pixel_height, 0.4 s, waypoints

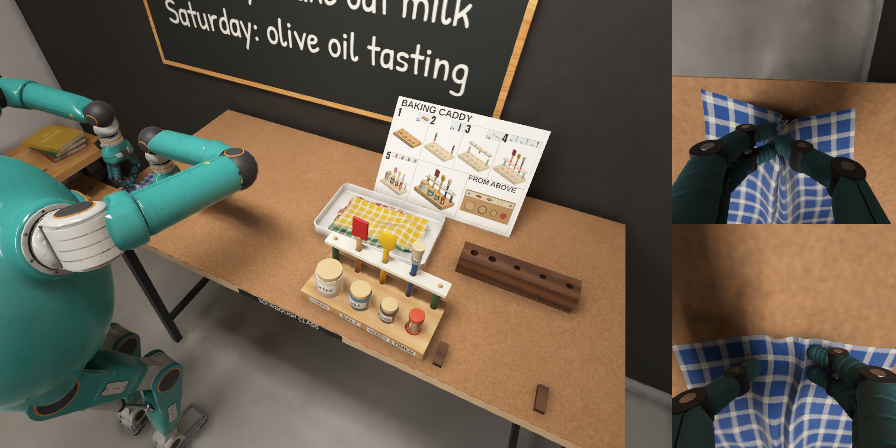R -477 810 871, -1 100 0, -46 0 -89, 43, tips 0 -31 145, 12 30 146, -12 30 146. L -647 790 970, 0 100 1, 47 -1 88, 0, tips 0 1 141, 12 -15 146, -12 -14 146. Base. Camera 828, 0 71 70, 100 0 0

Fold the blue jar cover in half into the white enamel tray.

R178207014500500500499t500502501i500498500m500498500 L131180037t500483490i500519492m500520491 B500500500
